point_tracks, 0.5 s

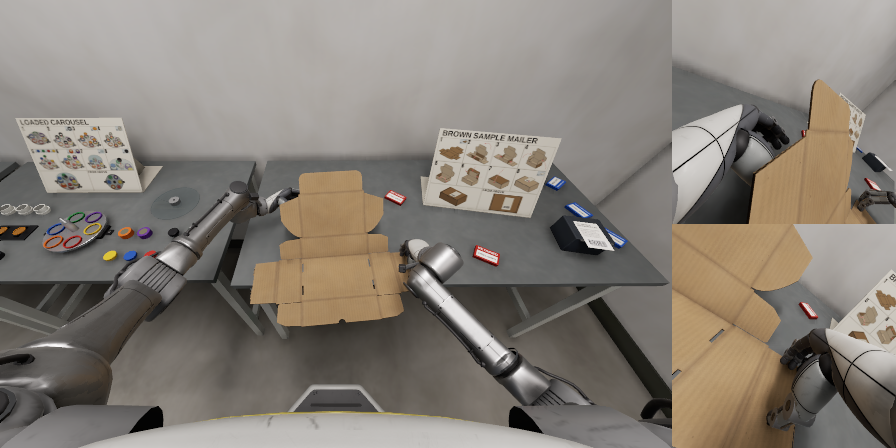R 239 136 804, 0 63 78, 0 -78 63, 72, tips 11 6 134, 25 95 136, 6 94 135, -11 95 131. L -99 -61 851, 92 38 13, -22 75 -62, 53, tips 13 -17 134, 25 -85 135, 6 -86 135, -11 -87 131. Base. Head 0 50. Camera 722, 0 -64 -77
0: (415.3, 243.2, 0.711)
1: (408.6, 275.9, 0.775)
2: (403.5, 251.7, 0.833)
3: (0.011, 0.006, 0.134)
4: (0.025, 0.095, 0.136)
5: (0.006, 0.094, 0.135)
6: (-0.011, 0.095, 0.131)
10: (275.5, 192.6, 0.835)
11: (304.3, 213.3, 0.828)
12: (310.3, 198.9, 0.873)
13: (0.013, -0.017, 0.134)
14: (0.025, -0.085, 0.135)
15: (0.006, -0.086, 0.135)
16: (-0.011, -0.087, 0.131)
base: (0.000, 0.000, 0.000)
head: (0.000, 0.872)

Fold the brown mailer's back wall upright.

0: (413.6, 247.1, 0.722)
1: (407.1, 278.7, 0.787)
2: (402.4, 254.8, 0.844)
3: (0.012, 0.008, 0.134)
10: (279.9, 185.1, 0.784)
11: (303.9, 213.5, 0.766)
12: (315.5, 199.3, 0.808)
13: (0.013, -0.016, 0.134)
15: (0.006, -0.085, 0.135)
